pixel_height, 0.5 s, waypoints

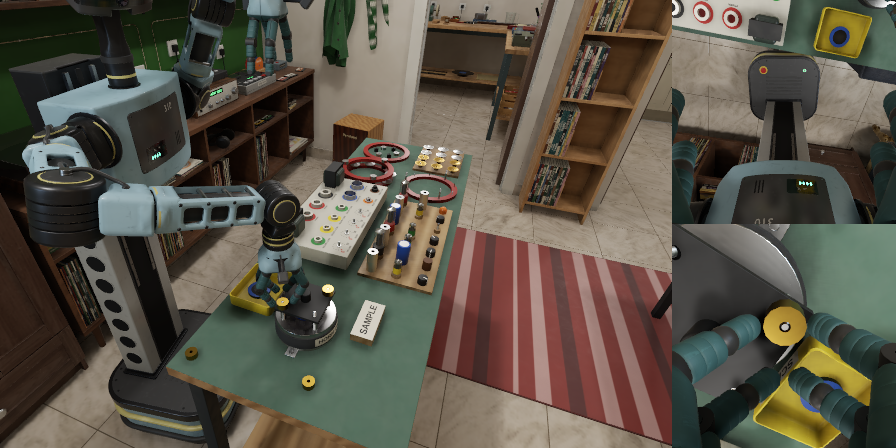R -97 577 592, 0 100 -1, -98 0 -21, 27, tips 18 -21 131, 19 22 131, -19 10 128, -19 -10 128. L -129 171 852, 0 100 0, -19 0 -98, 112, tips 19 66 131, 19 -66 131, -19 -66 131, -19 66 131. Base. Camera 680, 2 56 83, 100 -3 0

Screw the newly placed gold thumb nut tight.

R273297103500375500501t500500500i500499500m500509503r500490503 L270060510500500500500 B500500500
